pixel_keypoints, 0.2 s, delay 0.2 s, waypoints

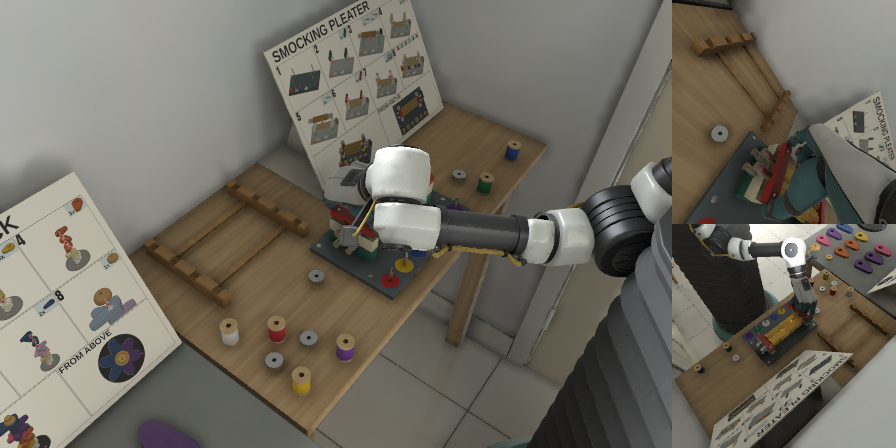R 31 -9 996, 19 46 87, -79 -45 41, 60, tips 15 -4 124, 15 96 126, 6 45 62, -10 43 56, -22 42 51. Base. Camera 789, 3 -70 -71

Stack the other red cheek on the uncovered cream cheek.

R505441507533508510503484503t501521501i501480502m500499501r500500500l501499500 B500500500
